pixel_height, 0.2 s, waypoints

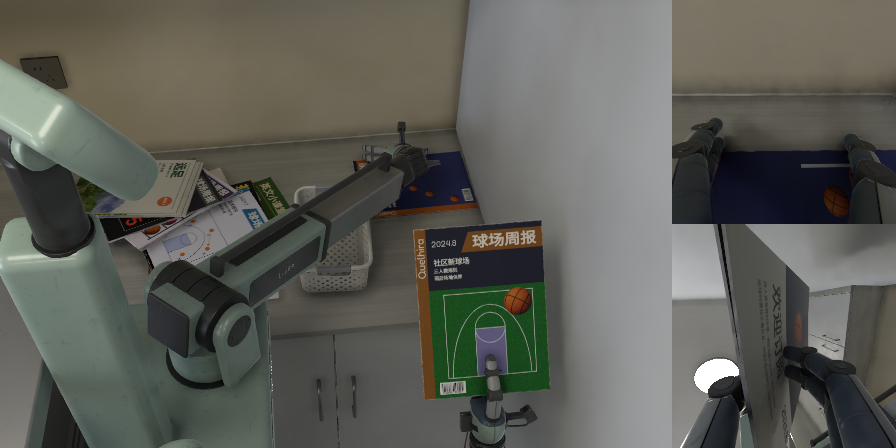R 219 1080 717, -4 -92 39, -8 39 92, 0, tips 0 -9 146, 12 6 145, -12 6 145. L 117 1324 1503, -10 57 81, 100 6 7, 126, tips 0 75 145, 12 -74 147, -12 -74 147. Camera 1341, -2 73 69, 100 2 0

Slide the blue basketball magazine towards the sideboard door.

R488359261500500500501t500526483i500485493m500485493 L400172014479502500499t500499500m500500500
